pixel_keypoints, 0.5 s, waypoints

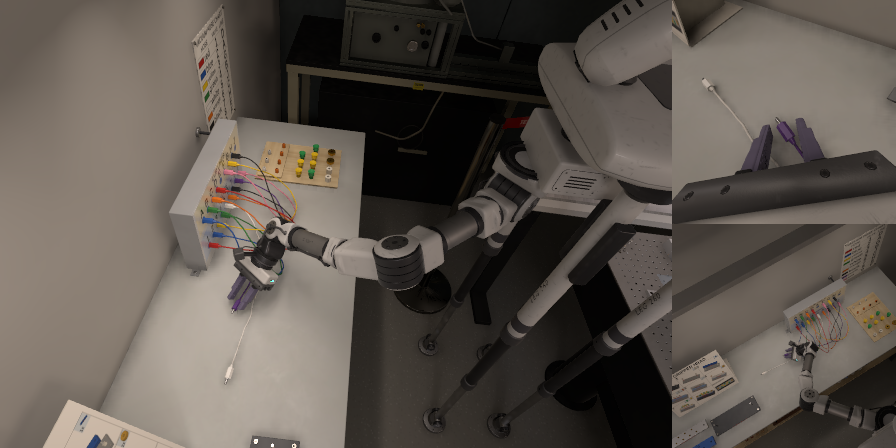R -263 204 1049, -54 83 14, -72 -55 42, 34. Base. Camera 1760, 9 -67 -74

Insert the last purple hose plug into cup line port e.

R424561507405618514399612501 B500500500
